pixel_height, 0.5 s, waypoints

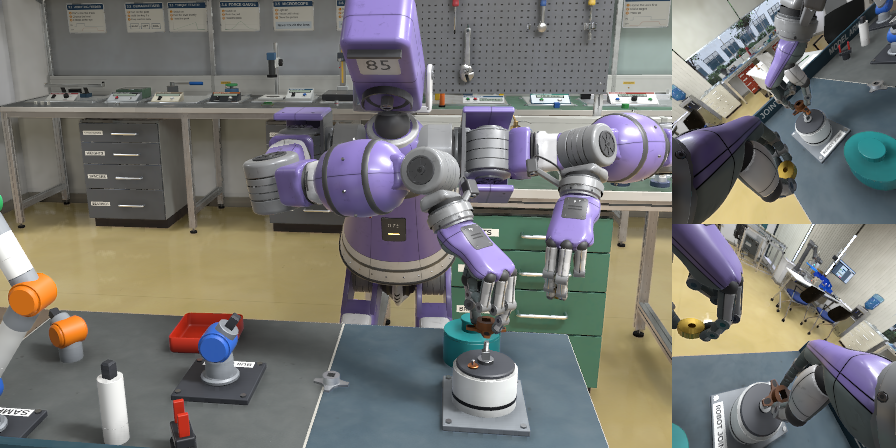R 205 420 935, 0 100 0, 59 0 -81, 11, tips 15 28 124, 15 66 125, 6 44 67, -10 41 59. L 331 408 1025, 0 100 0, 40 0 92, 21, tips 15 -28 124, 23 -65 125, 6 -64 125, -10 -43 56. Base. Camera 558, 0 29 96, 100 1 0

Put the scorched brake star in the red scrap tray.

R424291162500499500489t500506498i501493498m500500498r500501499 L557285150500500500485t501488497i499506498m500507497r500501500 B500500500
